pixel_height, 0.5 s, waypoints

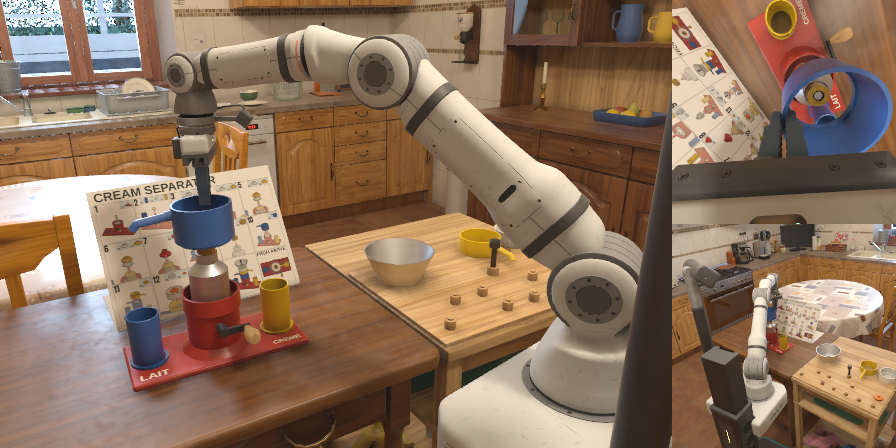R -251 292 986, 0 100 -1, 9 -1 -100, 4. Base. Camera 582, -1 33 94, 100 3 0

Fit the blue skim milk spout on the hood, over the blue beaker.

R206217249500500502496
